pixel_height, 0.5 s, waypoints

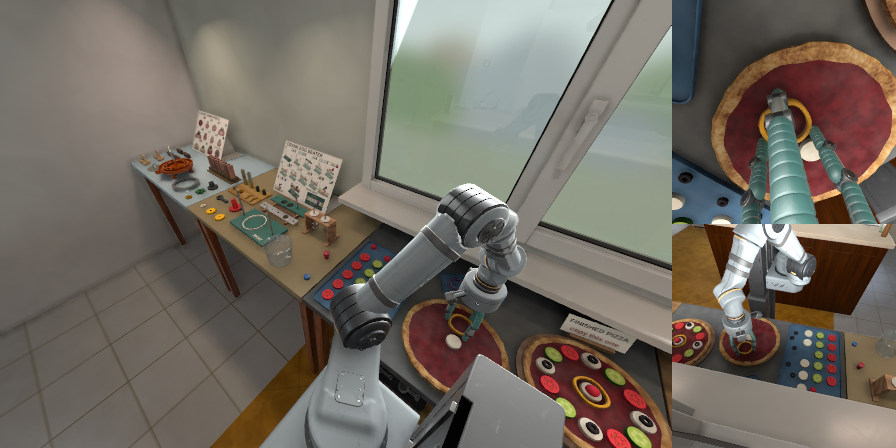R 393 720 397, 0 100 0, 79 0 -61, 69. Base. Camera 761, 0 63 78, 100 0 0

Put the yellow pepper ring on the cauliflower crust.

R457331066500524500510 B500500500
